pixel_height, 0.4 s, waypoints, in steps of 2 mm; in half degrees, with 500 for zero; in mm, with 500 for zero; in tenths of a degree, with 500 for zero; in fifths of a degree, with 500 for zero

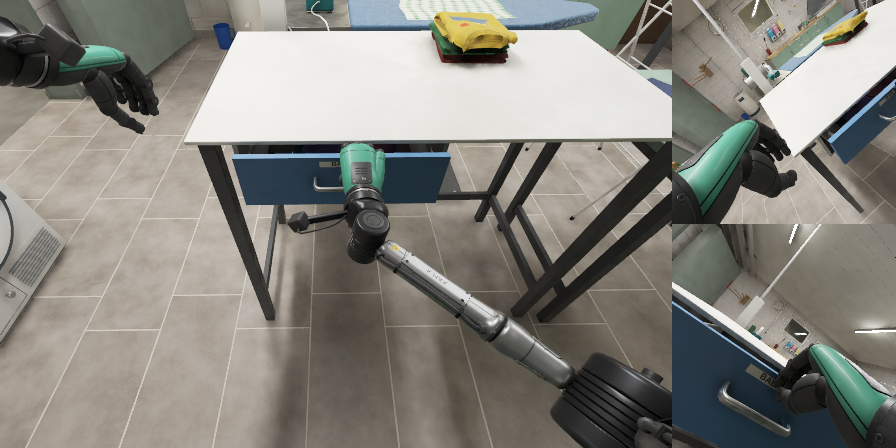R 27 408 500, -1 64 77, -1 -77 64, 0, tips 14 40 124, 22 49 124, 5 47 123, -13 51 122, -28 53 109. L -299 269 448, 11 97 20, -20 22 -96, 22, tips 15 -28 125, 21 -65 125, 4 -66 125, -13 -66 122, -27 -69 109. Base. Head 0 42. Camera 1284, 0 76 65, 100 0 0

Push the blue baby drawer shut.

R349161437499500500500t500503499i500503502m500504502r500500500 L142115507500500500501t500500500i500500500m500500500r500500500l500500500 B500500500
